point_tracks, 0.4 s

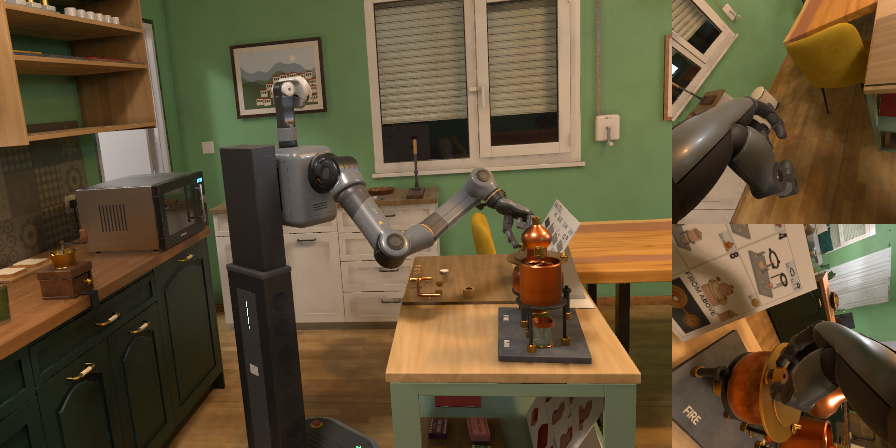R 541 56 1822, 2 94 -34, 99 -6 -9, 22, tips 18 29 123, 25 68 124, 6 67 124, -14 43 56. L -8 -114 2649, 8 98 20, -81 18 -56, 17, tips 17 -23 108, 26 -69 109, 6 -44 75, -13 -40 67. Base. Camera 1464, -8 -98 -20
0: (516.1, 203.9, 1.863)
1: (513.8, 242.6, 1.824)
2: (528.6, 241.8, 1.820)
3: (0.018, 0.029, 0.123)
4: (0.025, 0.068, 0.124)
5: (0.006, 0.067, 0.124)
6: (-0.014, 0.043, 0.056)
10: (330.9, 167.8, 2.626)
11: (329.6, 196.7, 2.639)
12: (336.6, 195.4, 2.660)
13: (0.017, -0.023, 0.108)
14: (0.026, -0.069, 0.109)
15: (0.006, -0.044, 0.075)
16: (-0.013, -0.040, 0.067)
base: (0.000, 0.000, 0.000)

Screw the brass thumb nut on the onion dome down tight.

0: (502.1, 204.5, 1.845)
1: (515.9, 242.9, 1.808)
2: (524.2, 240.1, 1.834)
4: (0.025, 0.067, 0.124)
6: (-0.013, 0.043, 0.056)
10: (330.7, 167.7, 2.625)
11: (329.4, 196.6, 2.638)
12: (336.5, 195.3, 2.659)
16: (-0.013, -0.040, 0.066)
